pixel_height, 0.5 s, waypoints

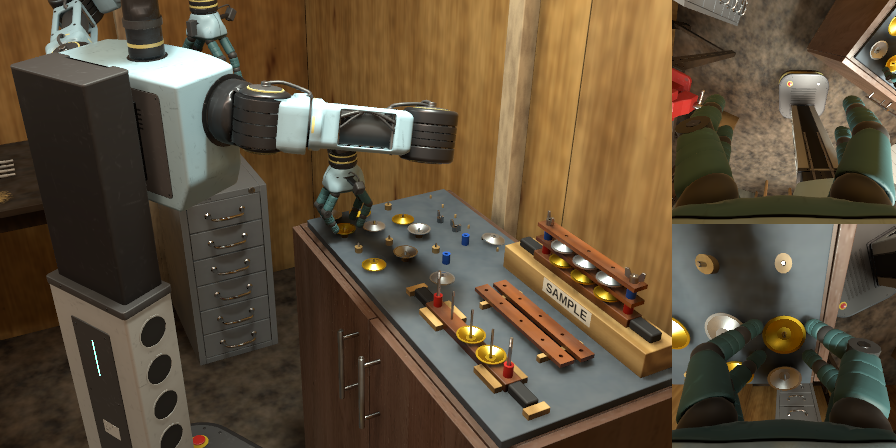R -1 774 1429, 0 100 -1, -91 0 -40, 40, tips 19 -28 131, 19 28 131, -19 28 131, -19 -28 131. L -288 498 1616, 0 100 0, 81 0 -59, 112, tips 19 66 131, 19 -66 131, -19 -66 131, -19 66 131. Base. Camera 831, -1 48 88, 100 2 0

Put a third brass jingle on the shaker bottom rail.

R343223049500500500491t500505500i500495500m500496500r500505500 L210072332 B500500500
